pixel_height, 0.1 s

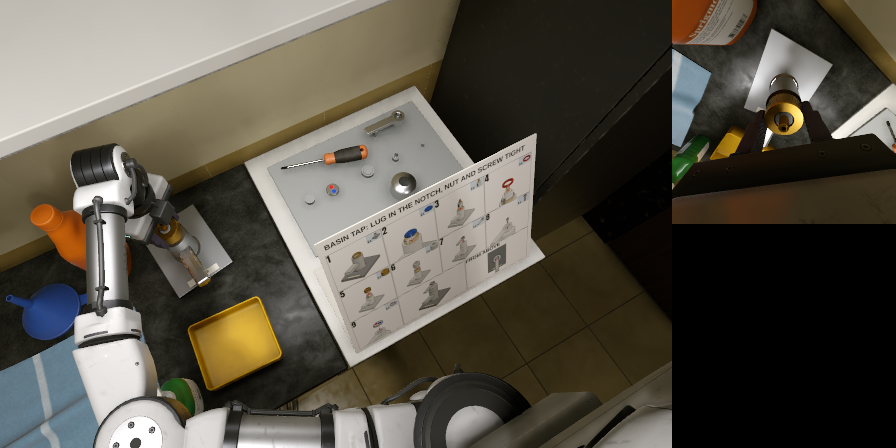R -331 744 300, 2 100 -1, 23 0 97, 48. Base. Camera 871, -1 92 38, 100 1 0

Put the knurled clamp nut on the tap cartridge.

R166228124502558500490 B500500500
